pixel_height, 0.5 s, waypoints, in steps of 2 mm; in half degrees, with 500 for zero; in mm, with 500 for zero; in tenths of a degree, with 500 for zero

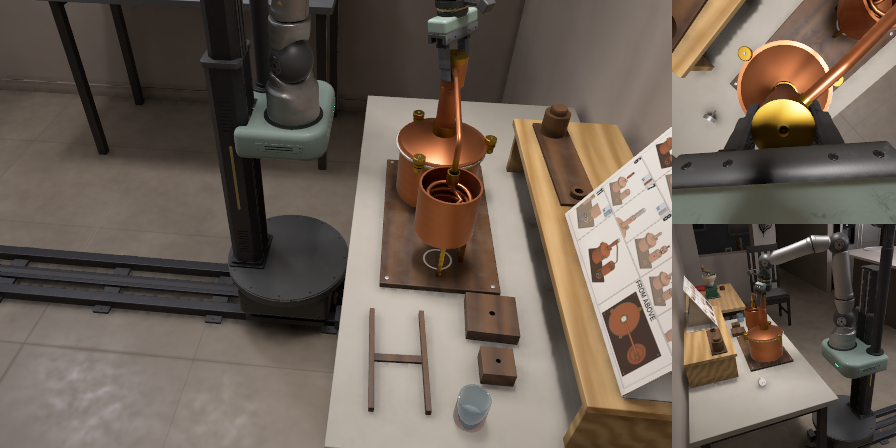R 261 551 1115, 16 97 -16, -72 0 -70, 51. Base. Camera 1596, 1 67 75, 100 -1 0

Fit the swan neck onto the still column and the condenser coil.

R453073519499500500490 B500500500
